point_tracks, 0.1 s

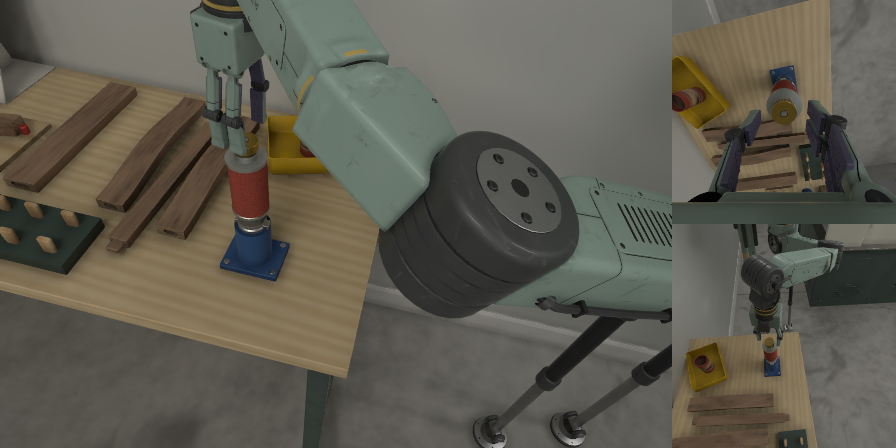R -118 -129 569, -8 66 74, -41 66 -63, 58. Base. Camera 625, 8 -67 -74
0: (235.2, 30.2, 0.480)
1: (259.0, 107.4, 0.594)
2: (225.8, 138.9, 0.545)
base: (0.000, 0.000, 0.000)

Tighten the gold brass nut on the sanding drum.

0: (253.4, 14.4, 0.458)
1: (270.7, 91.4, 0.580)
2: (232.8, 131.3, 0.519)
